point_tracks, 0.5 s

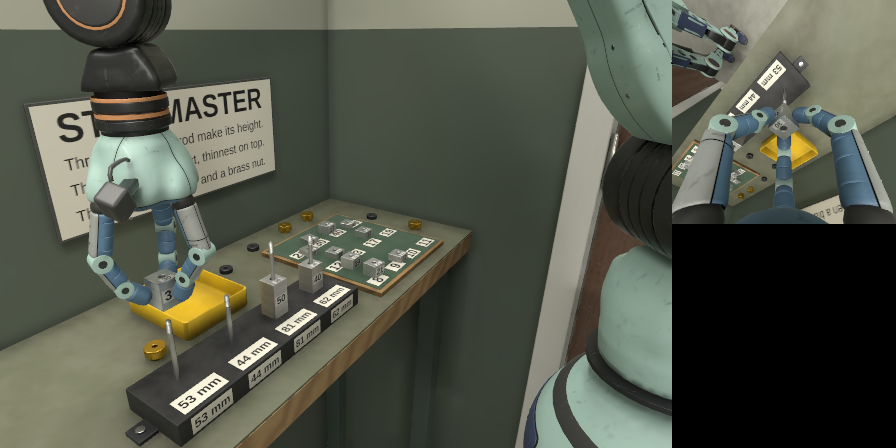R -168 57 451, 1 92 38, -94 -12 33, 24, tips 0 -20 147, 17 10 146, -17 10 147. Base. Camera 354, -1 -92 -38
0: (140.8, 161.8, 0.405)
1: (181.1, 285.8, 0.444)
2: (144.3, 278.4, 0.458)
3: (0.000, -0.020, 0.147)
4: (0.017, 0.010, 0.146)
5: (-0.017, 0.010, 0.147)
base: (0.000, 0.000, 0.000)

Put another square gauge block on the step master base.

0: (140.8, 173.2, 0.407)
1: (173.9, 294.6, 0.448)
2: (149.6, 289.5, 0.458)
3: (0.000, -0.010, 0.142)
4: (0.006, 0.005, 0.141)
5: (-0.005, 0.003, 0.141)
